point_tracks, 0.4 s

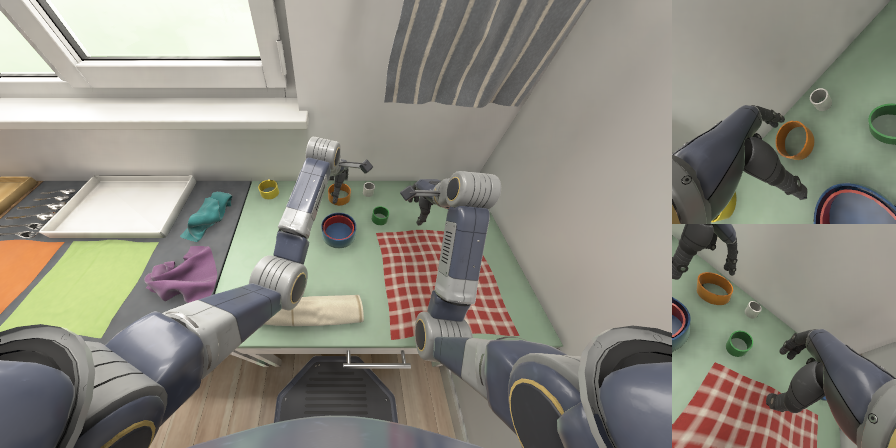R 232 -41 642, 0 55 83, 0 -83 55, 65, tips 14 7 124, 24 87 126, 6 87 126, -10 40 66, -22 39 60. L 12 -123 750, -1 61 80, -25 77 -59, 96, tips 15 13 123, 24 -106 124, 6 -106 125, -10 -40 66, -22 -39 59. Base. Head 0 53. Camera 1419, 0 -60 -80
0: (430.6, 178.7, 0.542)
1: (418.9, 221.0, 0.619)
2: (412.9, 197.2, 0.666)
3: (0.014, 0.007, 0.124)
4: (0.024, 0.087, 0.126)
5: (0.006, 0.087, 0.126)
6: (-0.010, 0.040, 0.066)
7: (-0.022, 0.039, 0.060)
10: (339.4, 156.2, 0.655)
11: (334.3, 198.6, 0.716)
12: (342.6, 175.2, 0.784)
13: (0.015, 0.013, 0.123)
14: (0.024, -0.106, 0.124)
15: (0.006, -0.106, 0.125)
16: (-0.010, -0.040, 0.066)
17: (-0.022, -0.039, 0.059)
base: (0.000, 0.000, 0.000)
head: (0.002, 0.919)

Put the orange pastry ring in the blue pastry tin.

0: (430.5, 178.7, 0.542)
1: (418.8, 221.1, 0.619)
2: (412.8, 197.2, 0.666)
3: (0.015, 0.007, 0.124)
5: (0.006, 0.088, 0.126)
7: (-0.021, 0.039, 0.060)
10: (339.0, 154.2, 0.690)
11: (334.3, 194.6, 0.752)
12: (342.5, 172.5, 0.820)
14: (0.024, -0.107, 0.124)
15: (0.006, -0.107, 0.125)
17: (-0.021, -0.039, 0.060)
